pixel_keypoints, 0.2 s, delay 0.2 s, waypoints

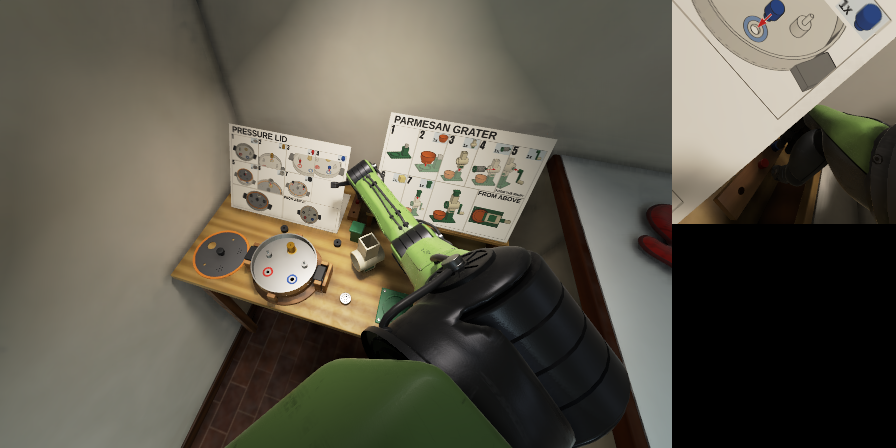R 87 -113 938, 13 55 82, 6 -83 55, 27, tips 15 26 124, 23 67 126, 6 68 125, -10 40 66. Base. Head -37 54. Camera 772, 0 -58 -81

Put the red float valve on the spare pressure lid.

R521417506522459508522448502t500500500i500500500m500500500r500500500 B500500500
